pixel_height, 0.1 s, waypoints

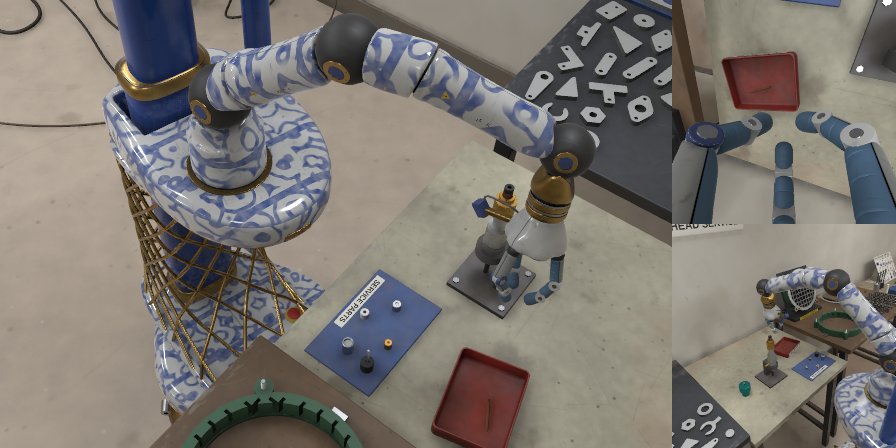R 299 1015 687, -11 96 -25, 85 22 47, 26, tips 0 -21 146, 18 10 147, -18 10 147. Base. Camera 1213, 2 78 62, 100 -2 0

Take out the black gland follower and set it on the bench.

R516269218503512496499t500500500i500500500m499500500 B500501500
